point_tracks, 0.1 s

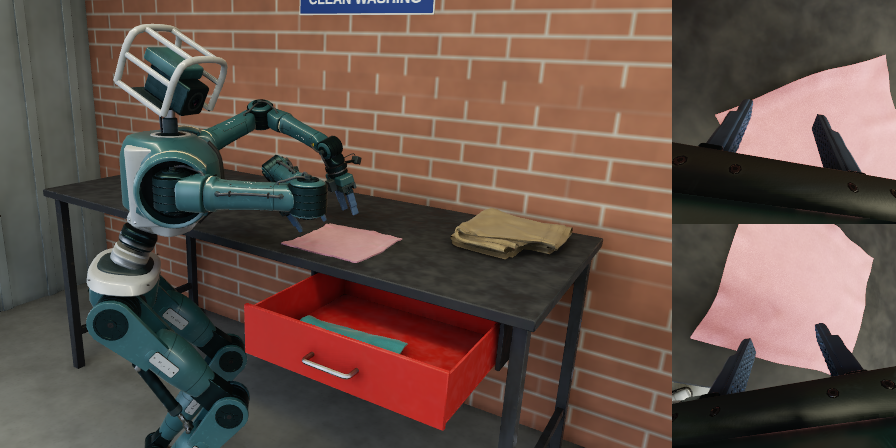R -72 -6 1726, 43 68 59, 89 -41 -18, 67. L 42 -50 1903, 29 88 37, 43 22 -87, 67. Base. Camera 1377, 3 -96 -29
0: (290.4, 191.4, 1.656)
1: (296.9, 227.1, 1.734)
2: (323.4, 214.7, 1.718)
10: (337.4, 173.0, 1.859)
11: (354.3, 210.1, 1.865)
12: (342.1, 204.6, 1.941)
base: (0.000, 0.000, 0.000)

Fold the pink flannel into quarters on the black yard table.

0: (296.0, 190.1, 1.656)
1: (300.1, 225.3, 1.737)
2: (327.4, 216.8, 1.714)
10: (341.4, 173.1, 1.849)
11: (358.3, 210.3, 1.861)
12: (343.2, 205.1, 1.932)
